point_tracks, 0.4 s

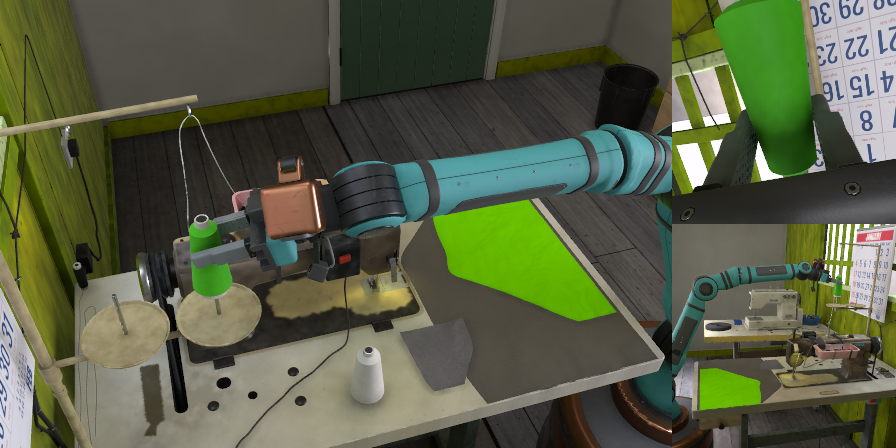R -174 28 904, -96 26 10, 10 65 -75, 42. Camera 1077, -1 -75 -66
0: (289.2, 220.1, 0.892)
1: (202.8, 228.9, 0.927)
2: (200.8, 260.8, 0.881)

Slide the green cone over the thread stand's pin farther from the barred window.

0: (291.8, 250.6, 0.928)
1: (208.6, 259.6, 0.961)
2: (207.2, 288.5, 0.920)
